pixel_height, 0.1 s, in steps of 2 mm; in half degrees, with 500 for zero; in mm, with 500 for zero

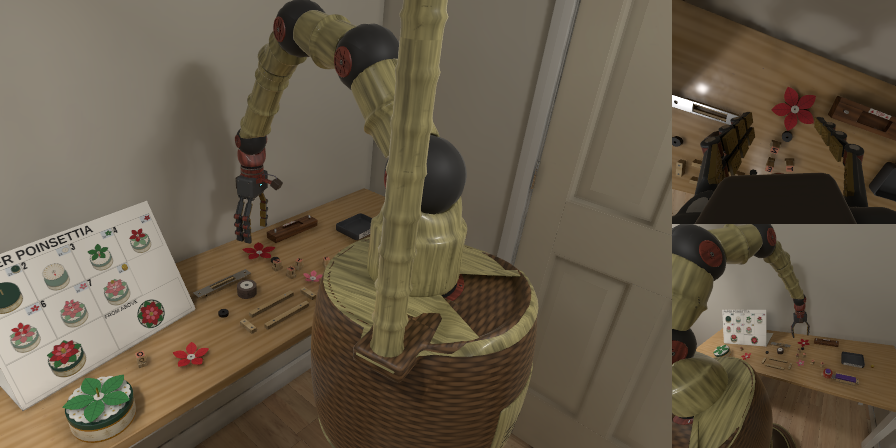R -214 715 1277, -1 100 -1, 39 1 92, 97. Camera 1612, 2 47 88, 100 -4 0

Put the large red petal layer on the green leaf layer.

R256232438500503499500
